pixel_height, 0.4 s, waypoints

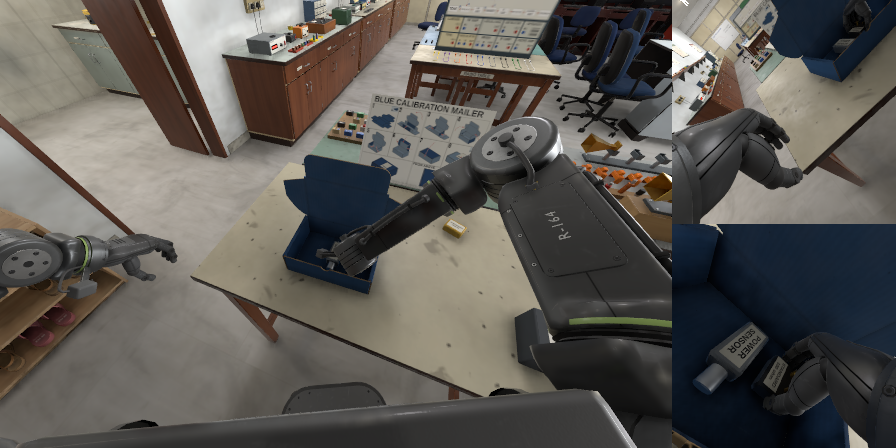R 59 563 338, 1 100 0, 32 0 95, 42, tips 12 10 105, 18 65 105, 4 65 105, -11 65 102, -23 61 91. L -384 440 243, 0 100 0, -44 0 -90, 36, tips 13 -15 104, 18 -64 105, 3 -64 105, -10 -65 102, -23 -66 92. Base. Head -4 50. Camera 591, 0 77 64, 100 0 0

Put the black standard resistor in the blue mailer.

R355260020500500500485t501525495i500486498m500490498r500497499 L160267152500500500499t500500500i500500500m500500500r500500500l500500500 B500500500
